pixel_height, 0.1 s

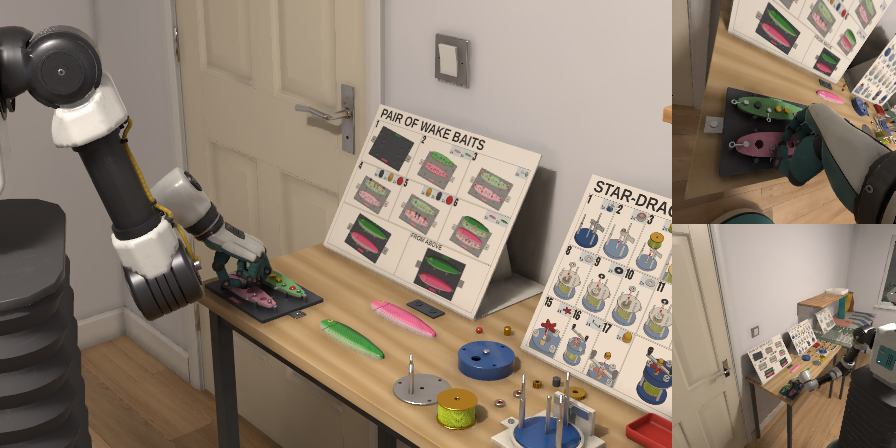R -178 818 1710, 0 100 0, 99 0 14, 1, tips 18 35 106, 18 57 108, 7 45 62, -10 43 56, -22 42 51. Base. Camera 837, -1 38 93, 100 2 0

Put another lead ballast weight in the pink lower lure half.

R244289018500500500504t500496501i500504500m500499501r500500500l501500501 B500500500
